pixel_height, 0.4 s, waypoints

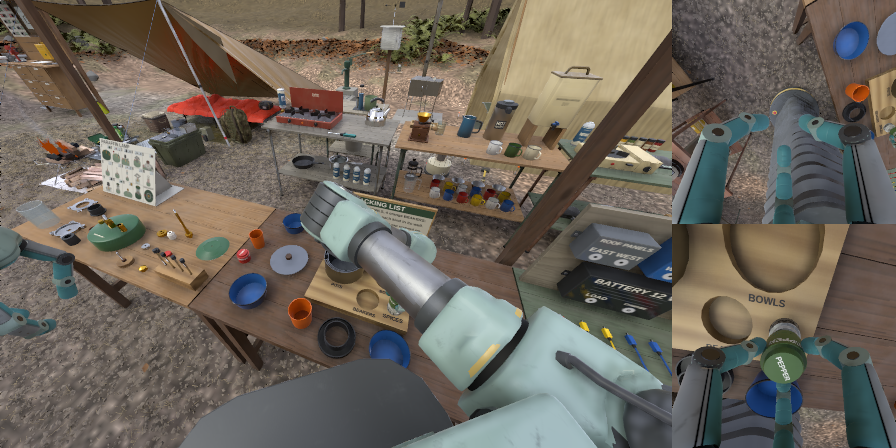R 200 656 369, 0 100 0, 77 0 -64, 45, tips 0 -31 146, 26 15 146, -26 15 146. L -402 293 148, 0 100 0, 26 0 96, 40, tips 0 28 147, 24 -14 147, -24 -14 147. Base. Head -15 42. Camera 756, 0 67 74, 100 0 0

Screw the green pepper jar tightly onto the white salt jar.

R397300084500501501485t500507498i492494497m511495496 L040308463500500500501t500500500i500499501m500500500 B500500500
